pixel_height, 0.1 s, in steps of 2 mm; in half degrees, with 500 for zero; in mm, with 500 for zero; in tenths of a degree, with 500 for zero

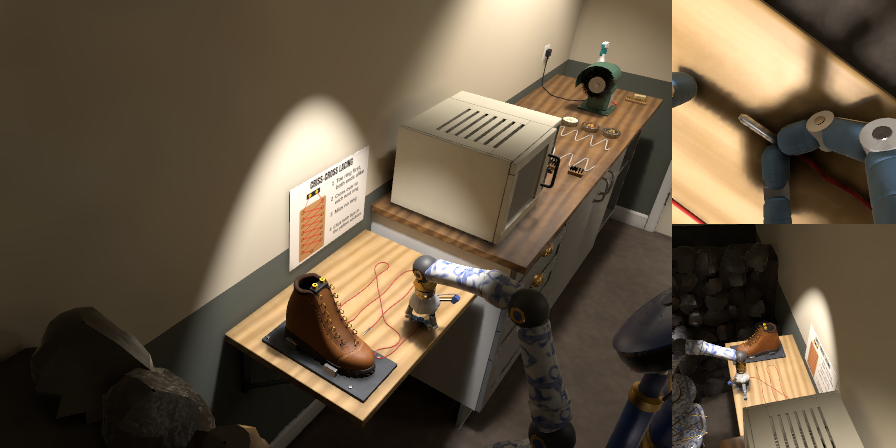R 331 1238 1368, 13 98 18, -54 22 -81, 42, tips 0 -70 147, 9 0 131, -8 -1 131. Base. Camera 2038, 3 54 84, 100 -5 0

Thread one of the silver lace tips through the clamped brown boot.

R423322400500500500497t500486494i492500495m508500495 B500500500
